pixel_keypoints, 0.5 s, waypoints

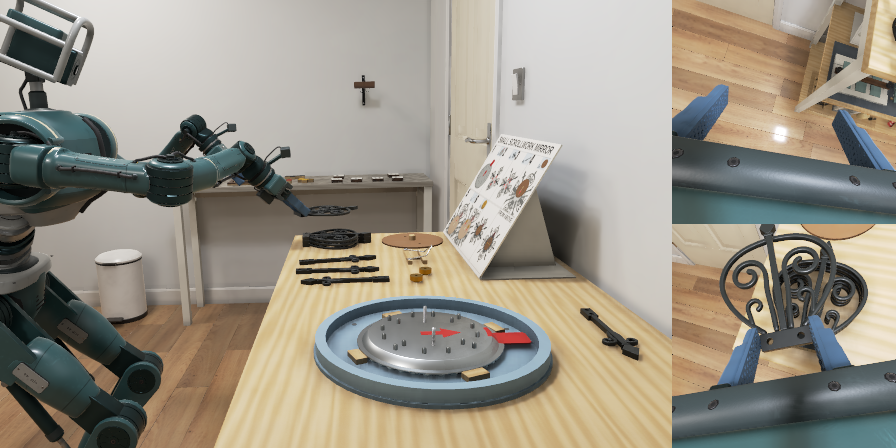R -93 -39 1455, 67 60 44, 43 17 -88, 51. L -288 -139 1717, 66 73 18, 5 20 -98, 110. Base. Camera 1148, -3 -98 -20

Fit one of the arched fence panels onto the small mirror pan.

R432434489450474500467477515
